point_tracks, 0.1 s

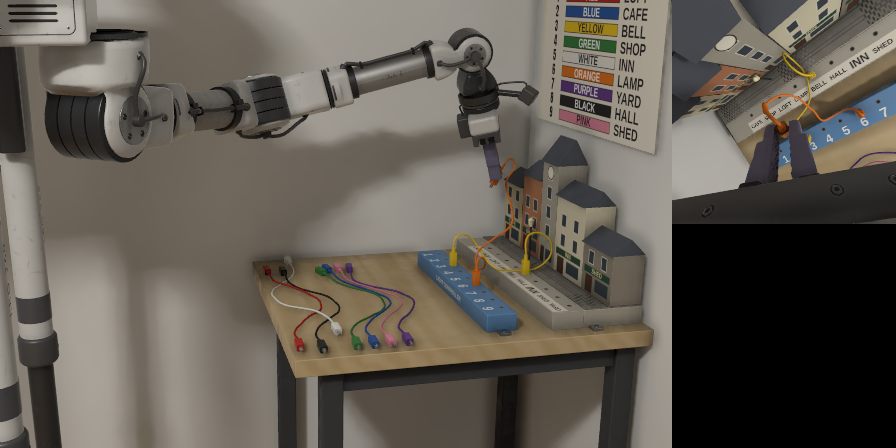R 281 -94 1557, 26 87 42, -13 46 -88, 12. Base. Camera 517, 0 -97 -25
0: (480.6, 106.9, 1.507)
1: (493.5, 165.9, 1.571)
2: (494.0, 173.4, 1.543)
base: (0.000, 0.000, 0.000)

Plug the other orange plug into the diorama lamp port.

0: (488.5, 122.8, 1.523)
1: (511.0, 179.6, 1.577)
2: (513.5, 183.6, 1.558)
